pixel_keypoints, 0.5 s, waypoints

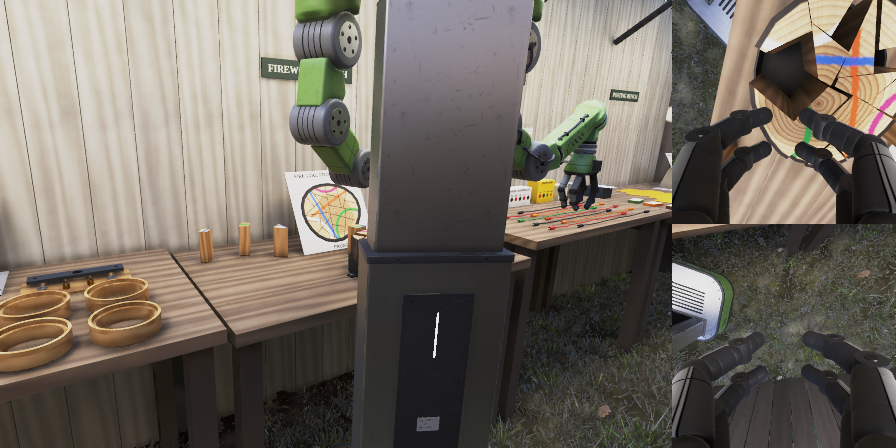R 714 -59 1254, -2 97 24, 89 -9 44, 33, tips 19 -25 147, 18 25 146, -18 25 147, -18 -25 146. L 219 -4 1336, -3 97 26, -79 -18 58, 23, tips 19 21 146, 18 -18 145, -18 -20 145, -18 19 145. Base. Camera 484, 2 -97 -25

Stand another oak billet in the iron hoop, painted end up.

R743409500730470498744468501t500501500i500500500m500500500r500500500 L620448515607502513624504516t500504501i500494501m500495501r500506501 B500500500
